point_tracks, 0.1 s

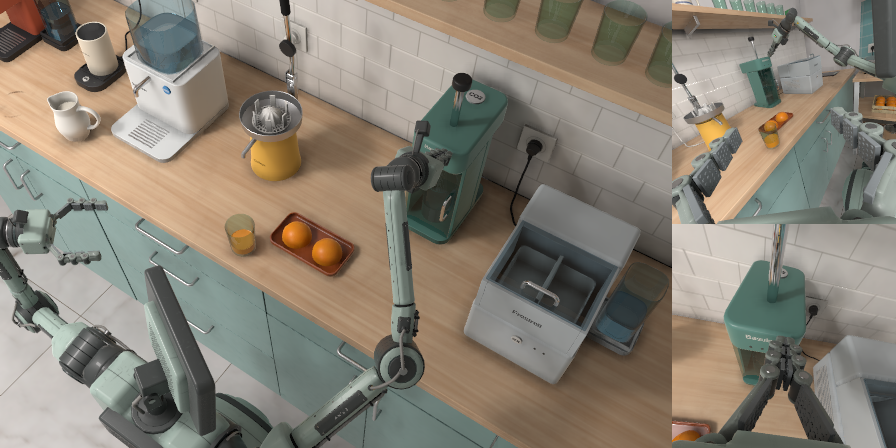R 223 -141 1416, 50 -24 83, 81 47 -35, 0. L -489 13 1434, 99 -3 11, 8 82 -57, 116. Camera 1416, 0 -58 -81
0: (419.4, 165.4, 1.316)
1: (438.2, 153.3, 1.419)
2: (446.5, 157.5, 1.412)
10: (43.7, 230.5, 1.421)
11: (99.2, 256.3, 1.395)
12: (106.5, 203.1, 1.473)

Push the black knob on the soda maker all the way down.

0: (420.9, 149.2, 1.290)
1: (441.1, 131.3, 1.387)
2: (450.0, 135.6, 1.380)
10: (43.7, 230.5, 1.422)
11: (99.1, 256.2, 1.395)
12: (106.4, 203.1, 1.473)
